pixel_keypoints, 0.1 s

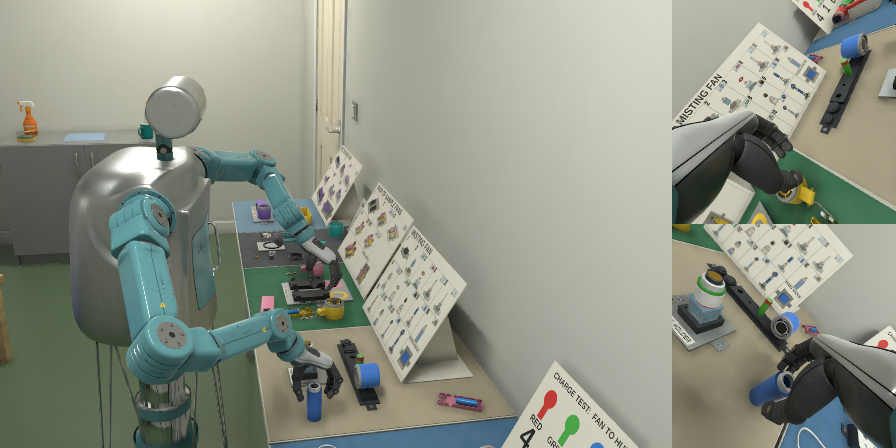R -48 384 1473, -2 94 33, 94 -9 33, 50, tips 15 14 124, 24 79 125, 6 79 125. L -39 172 1860, -2 94 34, -97 -10 23, 30, tips 15 -24 125, 23 -69 125, 7 -69 125. Base. Camera 920, 2 -94 -34

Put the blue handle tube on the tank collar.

R478681500464755501491747500t500503500i500497500m500498500 L486530500476587500495590499t500500500i500500500m500499500
